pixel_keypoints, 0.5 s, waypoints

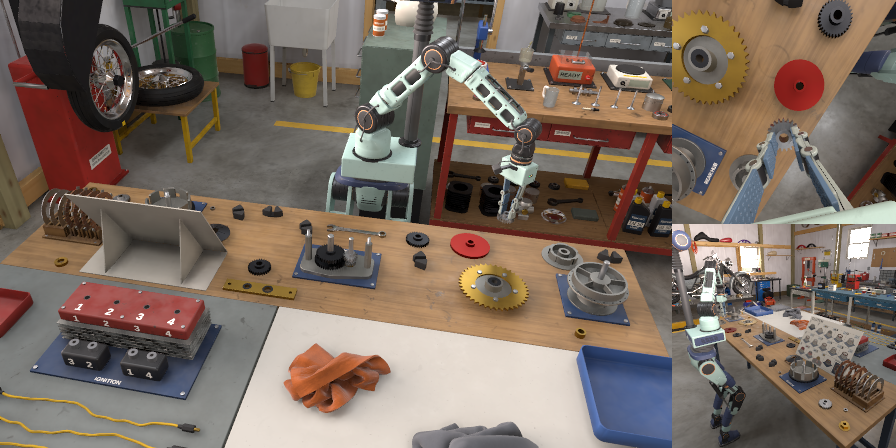R 561 -45 1734, -3 82 58, -56 -49 67, 25. Base. Camera 1111, 3 -82 -58

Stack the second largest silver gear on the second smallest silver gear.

R641422470636474476631468467 B500500500
